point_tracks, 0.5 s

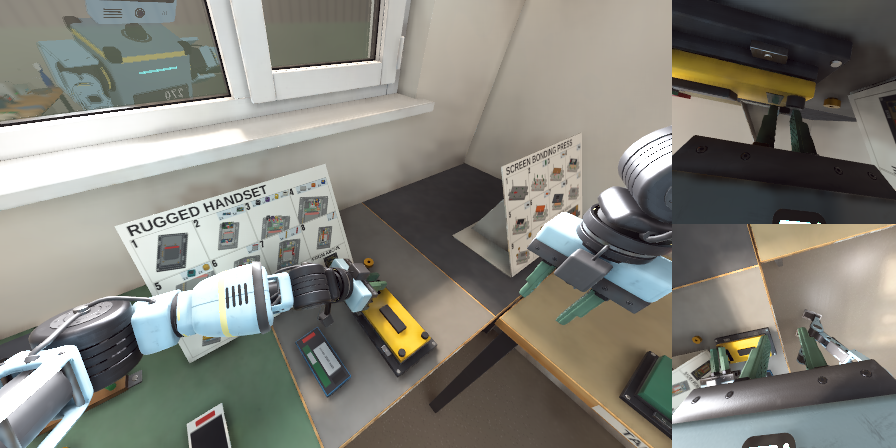R 306 112 346, 0 75 66, 52 56 -64, 40. L 101 139 581, 72 11 68, -52 -57 64, 19. Base. Head -3 41. Camera 538, 0 -75 -66
0: (609.5, 242.4, 0.267)
1: (525.1, 285.1, 0.365)
2: (570.3, 317.1, 0.327)
10: (341.9, 283.2, 0.499)
11: (371.7, 274.5, 0.594)
12: (381.8, 286.0, 0.569)
base: (0.000, 0.000, 0.000)
head: (-0.050, 0.720)

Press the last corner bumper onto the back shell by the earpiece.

0: (609.7, 242.4, 0.267)
1: (525.1, 285.1, 0.365)
2: (570.3, 317.0, 0.327)
10: (342.2, 279.1, 0.491)
11: (372.3, 271.0, 0.586)
12: (382.6, 282.5, 0.561)
